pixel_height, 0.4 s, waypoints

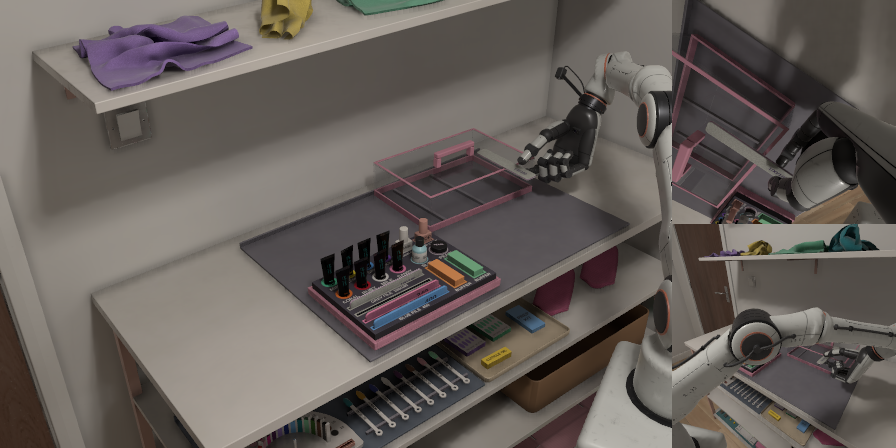R 401 821 1556, -84 21 -50, 17 98 11, 5, tips 22 46 177, 23 83 179, 9 62 106, -14 57 94, -30 55 85. Base. Camera 931, -2 52 85, 100 5 0

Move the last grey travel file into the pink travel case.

R525165110500500500495t499508500i501490499m500500500r500500500l501500500 B500500500
